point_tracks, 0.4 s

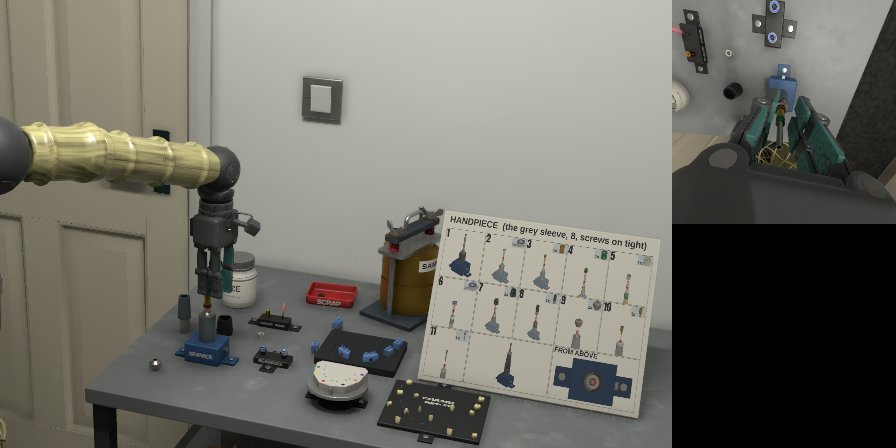R -232 116 1812, -5 94 33, -43 28 -86, 23. Base. Camera 896, 5 -94 -34
0: (215.0, 224.6, 1.772)
1: (220.2, 279.6, 1.831)
2: (208.0, 287.1, 1.793)
base: (0.000, 0.000, 0.000)

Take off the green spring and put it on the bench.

0: (214.9, 226.6, 1.774)
1: (218.1, 282.8, 1.826)
2: (210.2, 287.7, 1.801)
